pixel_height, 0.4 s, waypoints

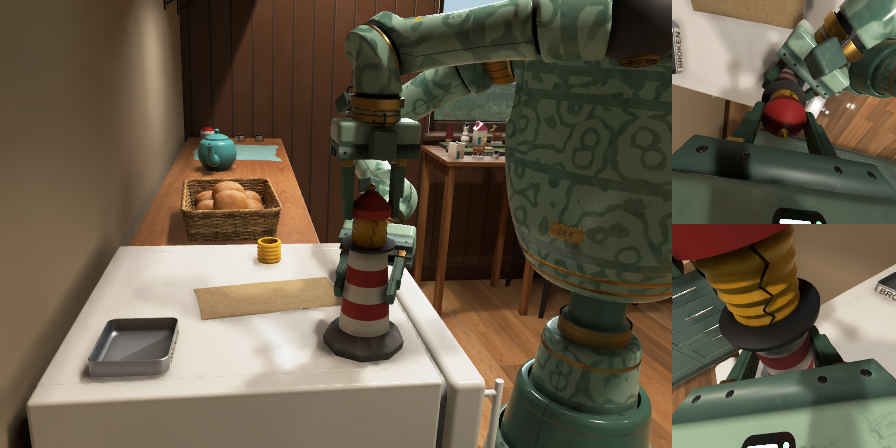R 54 334 750, -22 43 -87, -97 -1 24, 63. L 56 217 761, 0 100 1, 97 0 24, 55. Base. Camera 421, 1 30 95, 100 -4 0

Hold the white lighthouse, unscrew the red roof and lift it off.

R364291084501501500490 L369209203500477500491 B500500501
